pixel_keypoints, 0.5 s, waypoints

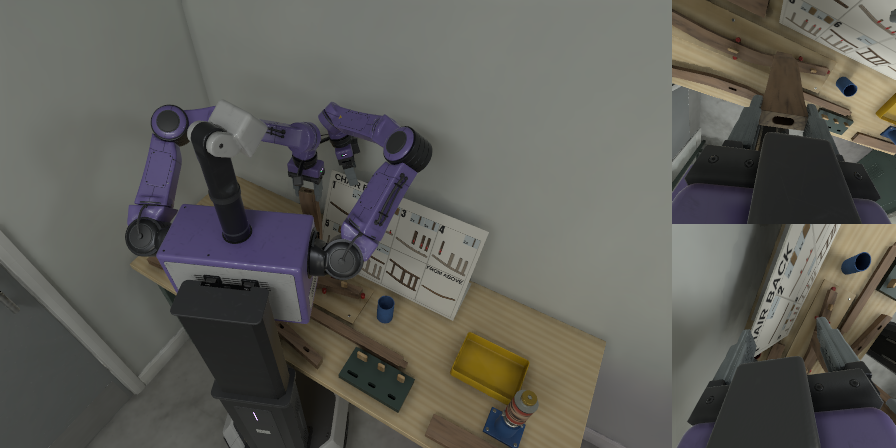R 52 -165 1433, 28 69 67, 4 69 -72, 80. L -82 -93 1331, 3 65 76, 94 25 -25, 54. Base. Camera 1381, -3 -65 -76

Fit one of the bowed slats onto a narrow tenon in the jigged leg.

R510377499518406501523435503 L469408502481458502462450501 B500500500
